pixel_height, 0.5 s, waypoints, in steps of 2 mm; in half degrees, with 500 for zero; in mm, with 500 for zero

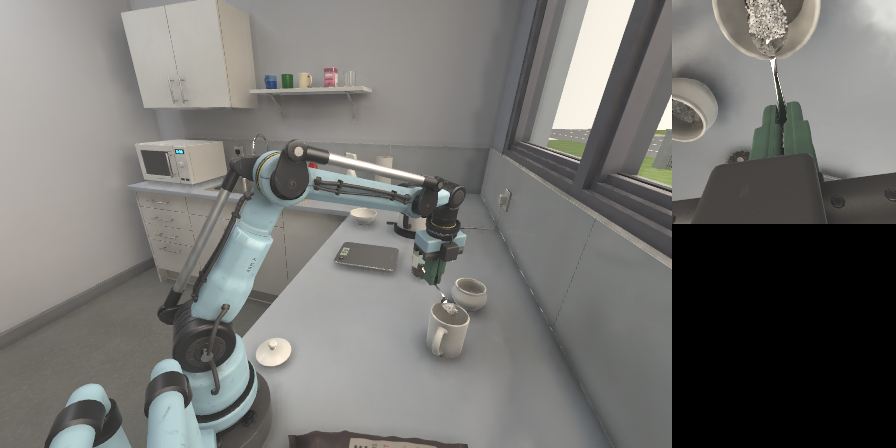R 231 363 548, 2 99 11, -97 5 -26, 7. Camera 1384, 0 38 92, 100 0 0

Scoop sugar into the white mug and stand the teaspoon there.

R437277516547500513493
